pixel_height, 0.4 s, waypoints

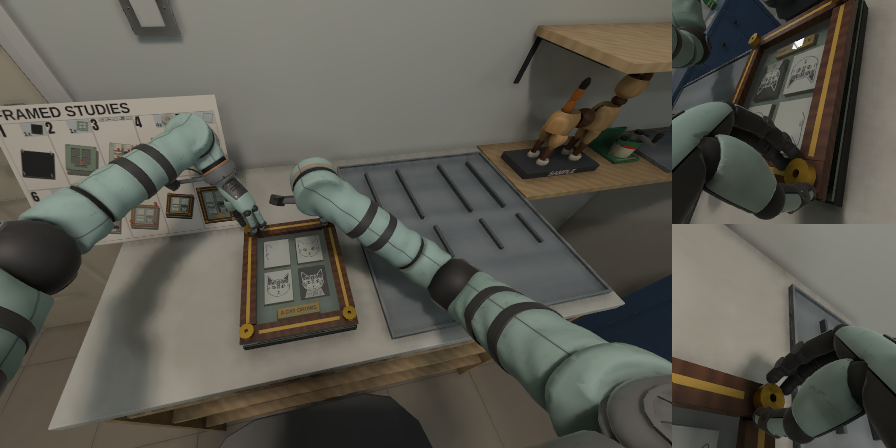R -8 450 401, 0 100 0, 28 0 96, 22, tips 13 22 104, 21 57 106, 5 58 106. L -185 450 369, -1 100 0, -85 -1 52, 22, tips 14 -23 104, 20 -57 105, 5 -58 106. Base. Head -12 42. Camera 512, 2 76 64, 100 -3 0

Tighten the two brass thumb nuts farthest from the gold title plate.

R327215068499399500510t499495500i500506499m501504500 L247224067499399500510t499506500i500496500m500496499 B500500500
